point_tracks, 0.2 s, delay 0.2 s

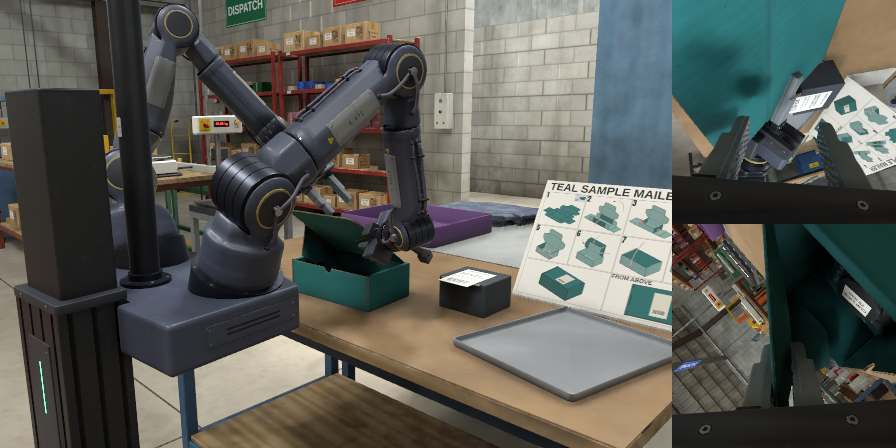R 70 43 1351, -37 13 92, -38 88 -27, 11. L 4 -47 1343, 67 74 -9, 62 -49 62, 55. Base. Camera 443, -2 -98 -19
0: (388.0, 235.7, 1.240)
1: (367.2, 235.5, 1.355)
2: (362.4, 247.2, 1.347)
10: (302.3, 165.2, 1.354)
11: (346.4, 195.6, 1.367)
12: (326.5, 210.6, 1.320)
base: (0.000, 0.000, 0.000)

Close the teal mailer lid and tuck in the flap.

0: (388.2, 236.2, 1.240)
1: (367.0, 236.6, 1.354)
2: (363.0, 246.4, 1.348)
10: (301.2, 168.7, 1.354)
11: (345.3, 199.1, 1.366)
12: (325.1, 214.1, 1.320)
